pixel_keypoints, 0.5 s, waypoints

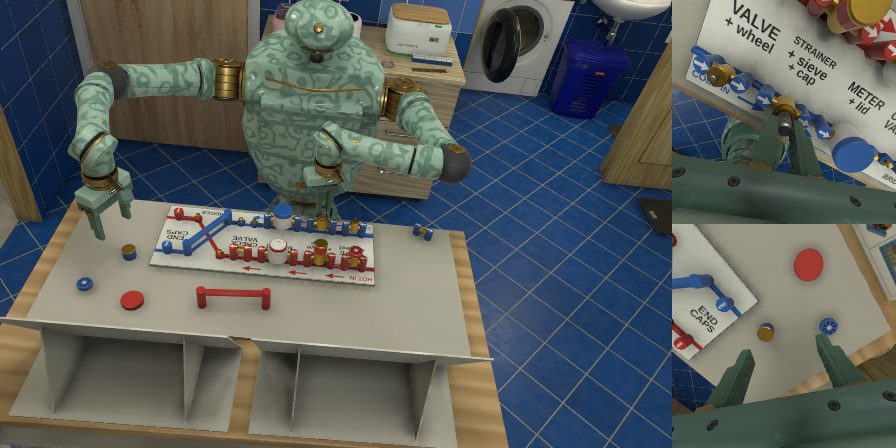R -495 -1 1201, -10 72 69, -44 59 -68, 69. L -33 -44 1412, -10 73 68, -95 12 -27, 14. Base. Camera 1045, 11 -72 -68

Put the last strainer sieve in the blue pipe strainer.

R267436500 L490424505482478506490477504 B500500500
